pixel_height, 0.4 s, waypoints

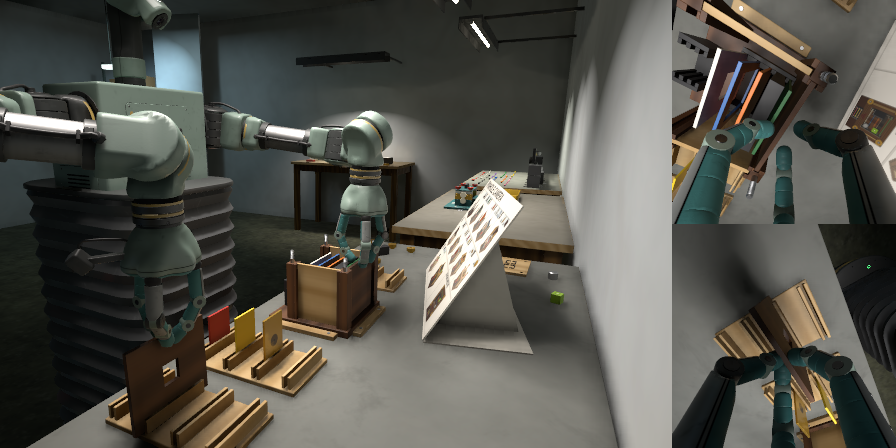R -217 265 515, 0 100 0, -7 0 100, 1, tips 0 -8 145, 11 6 146, -5 1 145. L 53 251 817, -2 100 2, 83 1 55, 24, tips 0 20 147, 18 -10 147, -17 -10 146. Base. Camera 387, 0 22 98, 100 -1 0

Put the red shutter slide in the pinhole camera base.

R168333122500500500512t500516490i475486481m521490483 L356243168500500500518t500513500i511494500m489494500 B500500500
